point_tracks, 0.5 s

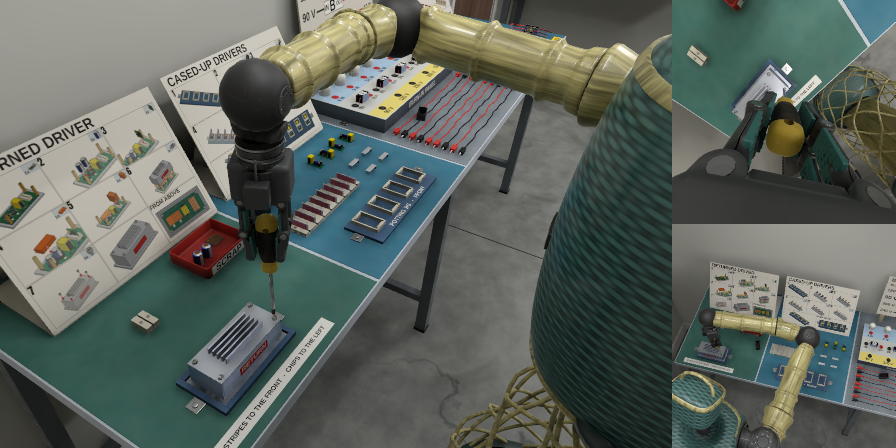R -101 26 773, -2 78 62, 100 6 -4, 31. Base. Camera 726, 3 -78 -62
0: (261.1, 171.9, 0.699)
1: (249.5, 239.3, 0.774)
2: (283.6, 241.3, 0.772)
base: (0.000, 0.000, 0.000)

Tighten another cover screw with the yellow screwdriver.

0: (262.0, 172.4, 0.698)
1: (257.0, 249.2, 0.758)
2: (276.9, 233.0, 0.788)
